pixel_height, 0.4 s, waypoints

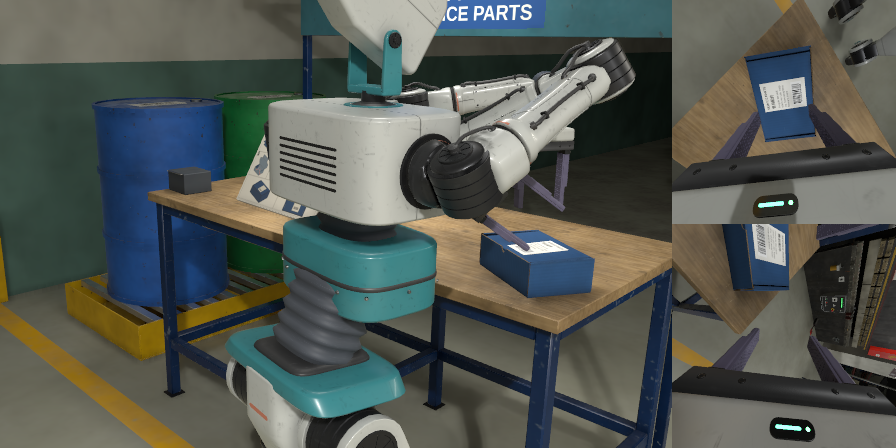R 403 350 1295, 80 57 19, 59 -81 -3, 90. L 466 355 1522, 2 100 0, -97 2 -24, 90. Base. Camera 542, 0 26 96, 100 -1 0

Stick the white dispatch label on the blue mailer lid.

done
